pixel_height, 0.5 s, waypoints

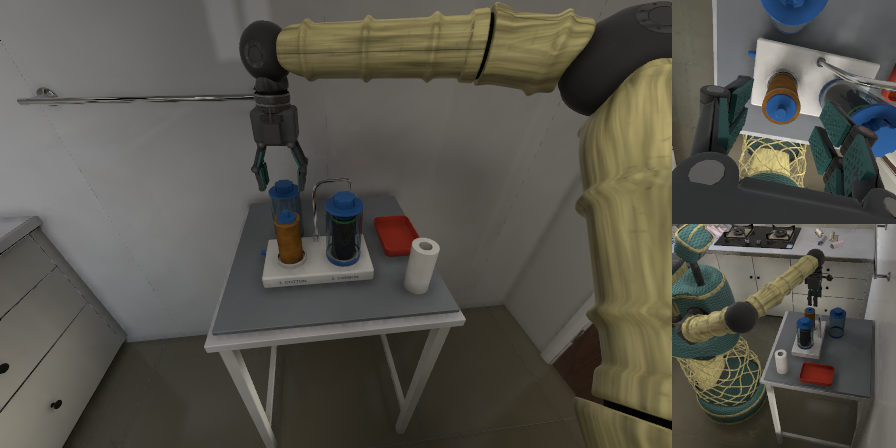R -116 252 516, -1 100 0, 100 1 1, 70. Camera 507, 0 58 81, 100 0 0

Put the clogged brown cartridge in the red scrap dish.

R284200217499500500500
